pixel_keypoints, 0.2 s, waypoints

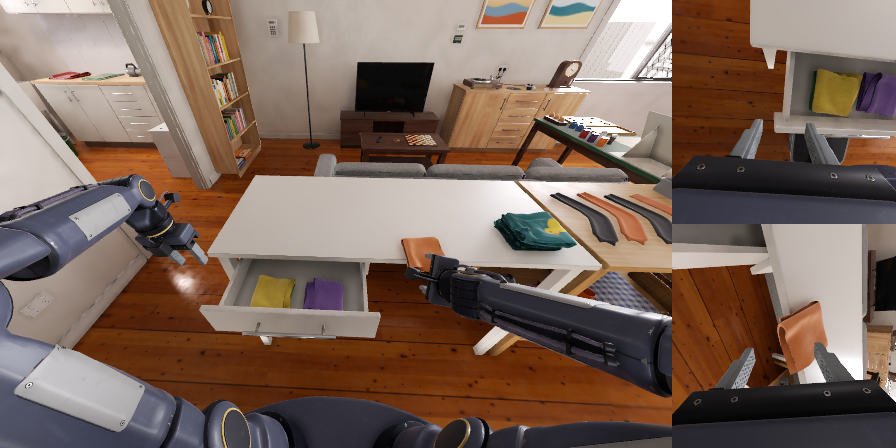R 255 135 627, 4 3 100, 18 -98 3, 78. L -384 95 595, 9 68 73, 99 -3 -10, 56. Base. Camera 1427, 0 -75 -66

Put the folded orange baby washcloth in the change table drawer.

R612592529590597528595548519 L326508500 B500500500
